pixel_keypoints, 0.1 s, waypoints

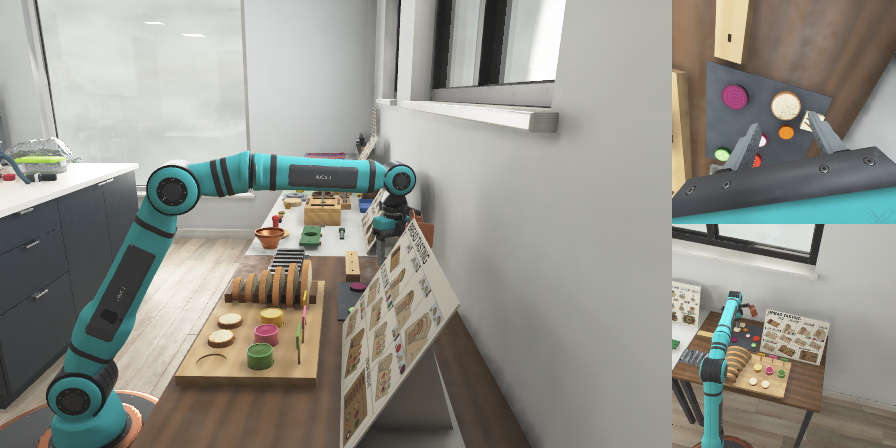R 155 96 1228, -1 96 27, 88 -12 47, 66. Base. Camera 520, 1 -96 -27

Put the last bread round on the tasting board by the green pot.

R558498505543564505569557505 B500501500
